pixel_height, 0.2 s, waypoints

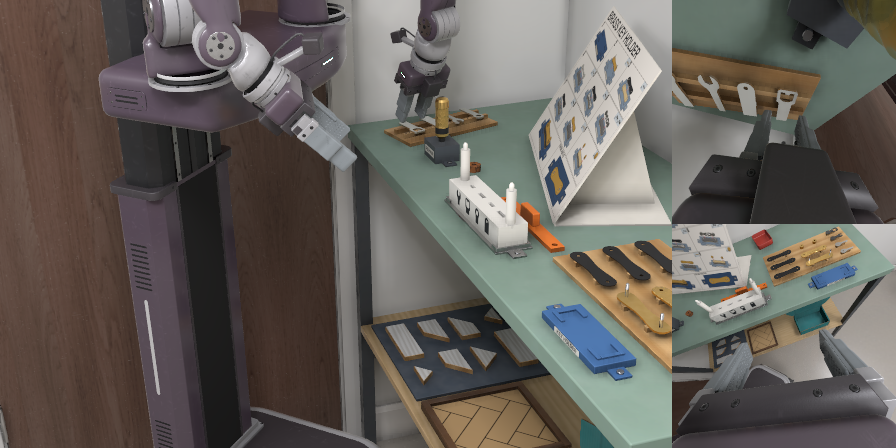R -14 508 1339, 70 71 7, 8 3 -100, 94. L 126 684 1974, -22 91 36, -88 -1 -48, 36. Base. Camera 737, -2 43 90, 100 4 0

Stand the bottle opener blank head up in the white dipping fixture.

R340144229 L410117039500499500500 B500500500
